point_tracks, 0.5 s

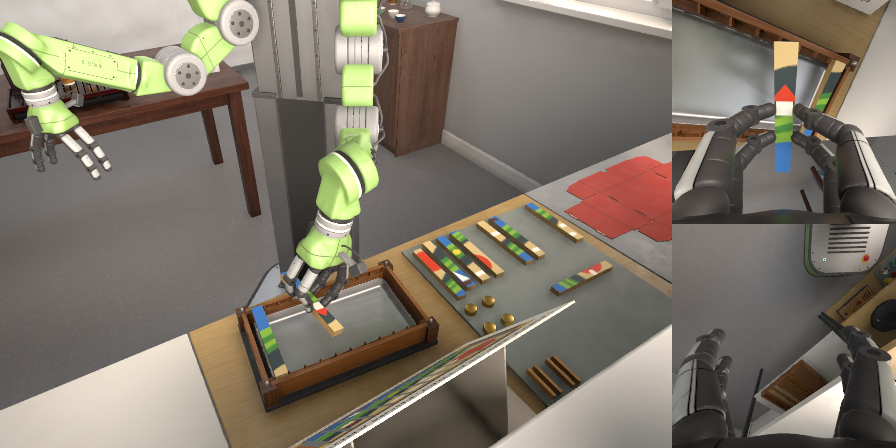R -582 -128 989, 3 79 61, 96 15 -24, 126, tips 18 -74 147, 18 74 147, -18 74 147, -18 -74 147. L -44 132 806, -25 83 50, -75 16 -64, 17, tips 18 17 146, 18 -17 146, -18 -17 146, -18 17 146. Base. Camera 721, -3 -79 -61
0: (49.1, 114.5, 0.915)
1: (45.6, 161.6, 1.006)
2: (99.8, 169.1, 0.971)
3: (0.018, -0.074, 0.147)
4: (0.018, 0.074, 0.147)
5: (-0.018, 0.074, 0.147)
6: (-0.018, -0.074, 0.147)
10: (326.4, 242.2, 0.746)
11: (302.2, 298.7, 0.794)
12: (318.4, 293.2, 0.818)
13: (0.018, 0.017, 0.146)
14: (0.018, -0.017, 0.146)
15: (-0.018, -0.017, 0.146)
16: (-0.018, 0.017, 0.146)
base: (0.000, 0.000, 0.000)

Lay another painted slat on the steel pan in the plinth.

0: (49.1, 114.5, 0.915)
1: (45.6, 161.6, 1.006)
2: (99.7, 169.2, 0.971)
10: (299.9, 267.7, 0.746)
11: (277.9, 320.6, 0.798)
12: (289.4, 319.5, 0.809)
13: (0.018, 0.009, 0.143)
14: (0.018, -0.005, 0.142)
15: (-0.018, -0.005, 0.142)
16: (-0.018, 0.005, 0.142)
